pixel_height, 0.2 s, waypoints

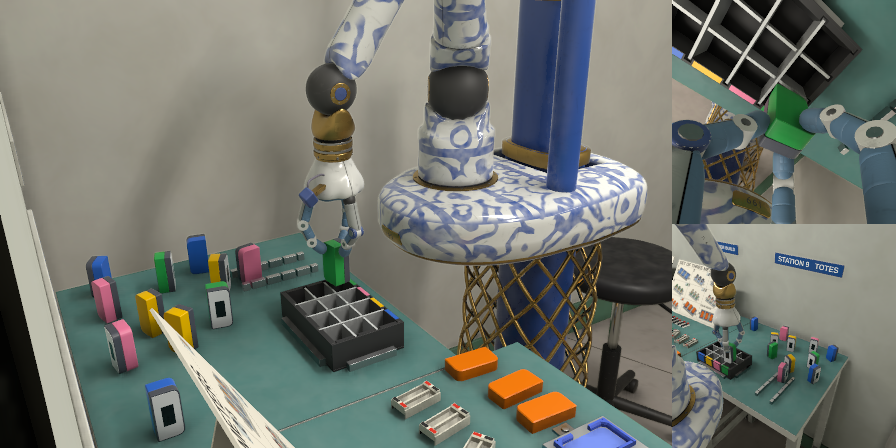R -19 431 955, -1 100 3, -58 -3 81, 28, tips 0 -21 145, 20 11 146, -20 11 145. Base. Camera 553, -2 38 92, 100 4 0

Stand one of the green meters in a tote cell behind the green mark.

R338242123500513500486t500509496i485493493m515494493 B500500500
